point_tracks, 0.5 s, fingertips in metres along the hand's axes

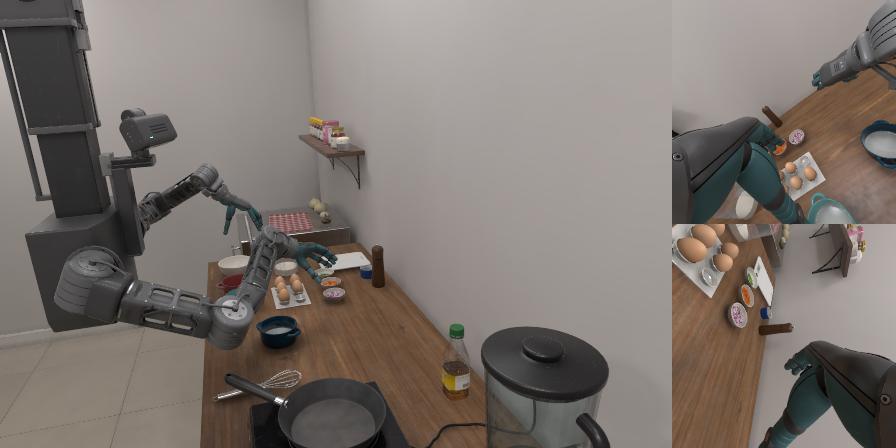R -38 154 1539, 74 68 3, 30 -37 88, 96, tips 15 -12 123, 21 106 124, 4 106 125, -13 107 122. L -328 19 1680, 5 95 30, -97 12 -20, 96, tips 15 12 123, 21 -106 124, 4 -106 125, -13 -107 122. Base. Camera 827, -5 -95 -30
0: (295.8, 245.6, 1.534)
1: (317.3, 279.3, 1.488)
2: (329.0, 262.6, 1.589)
3 thumb: (0.015, -0.012, 0.123)
4 index: (0.021, 0.106, 0.124)
5 middle: (0.004, 0.106, 0.125)
6 ring: (-0.013, 0.107, 0.122)
10: (237.6, 195.4, 1.644)
11: (224.8, 230.5, 1.668)
12: (258.2, 226.6, 1.691)
13 thumb: (0.015, 0.012, 0.123)
14 index: (0.021, -0.106, 0.124)
15 middle: (0.004, -0.106, 0.125)
16 ring: (-0.013, -0.107, 0.122)
base: (0.000, 0.000, 0.000)

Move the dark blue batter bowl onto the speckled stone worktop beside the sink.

0: (292.2, 250.7, 1.538)
1: (284.2, 291.7, 1.506)
2: (309.9, 282.5, 1.591)
10: (237.6, 195.3, 1.644)
11: (224.8, 230.4, 1.668)
12: (258.2, 226.5, 1.691)
